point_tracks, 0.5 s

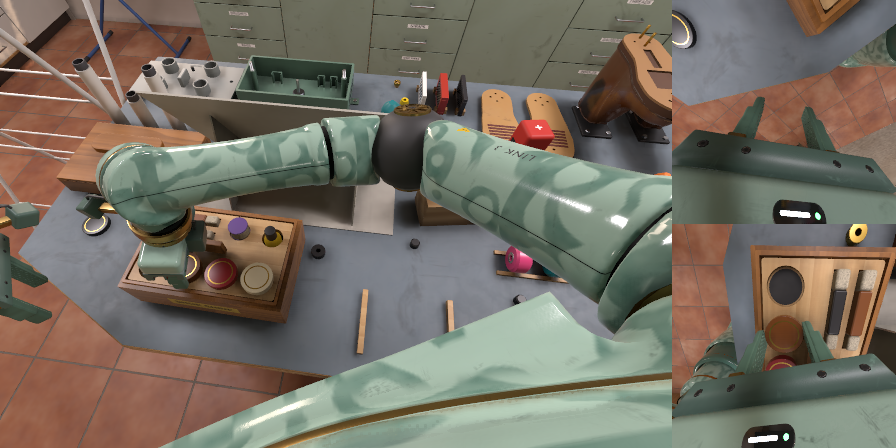R -244 65 513, -20 52 83, -10 -85 51, 50. L -442 108 476, 1 53 85, 51 73 -46, 53. Base. Head -20 59. Camera 571, 0 -52 -86
0: (164.3, 225.3, 0.414)
1: (178.7, 284.8, 0.496)
2: (185.0, 244.5, 0.531)
10: (-46.5, 261.4, 0.374)
11: (37.8, 317.5, 0.459)
12: (33.8, 276.2, 0.493)
base: (0.000, 0.000, 0.000)
head: (-0.351, 1.029)

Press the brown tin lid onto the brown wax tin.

0: (168.9, 229.7, 0.425)
1: (183.1, 284.2, 0.509)
2: (188.1, 250.7, 0.540)
10: (-46.1, 261.0, 0.374)
11: (37.9, 317.2, 0.460)
12: (34.0, 275.9, 0.493)
head: (-0.349, 1.029)
